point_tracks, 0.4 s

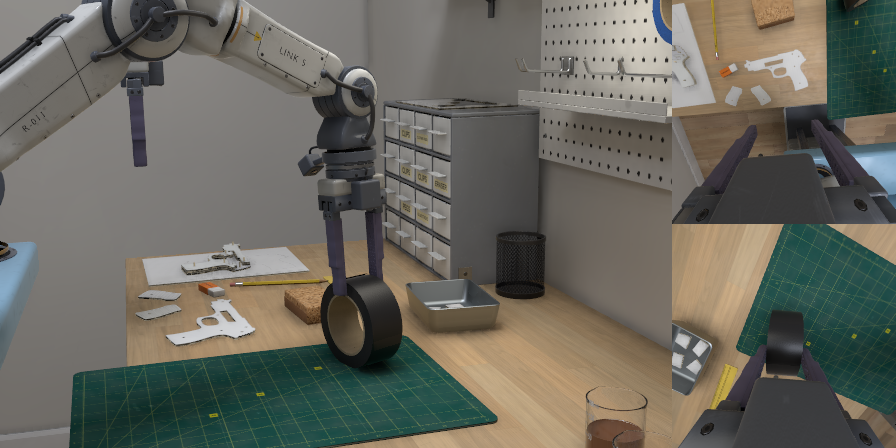R 29 75 1126, 7 99 15, -81 15 -56, 48. L -285 -101 1254, 2 98 20, 23 19 -95, 80. Camera 409, -2 -98 -20
0: (350.8, 189.3, 1.109)
1: (377.8, 276.1, 1.146)
2: (336.0, 285.6, 1.107)
10: (132.7, 69.5, 1.230)
11: (139.3, 157.5, 1.206)
12: (138.0, 149.8, 1.302)

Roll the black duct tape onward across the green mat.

0: (371.6, 206.1, 1.055)
1: (389.2, 290.6, 1.113)
2: (341.2, 296.5, 1.091)
10: (132.9, 69.6, 1.230)
11: (139.4, 157.6, 1.206)
12: (138.2, 149.9, 1.302)
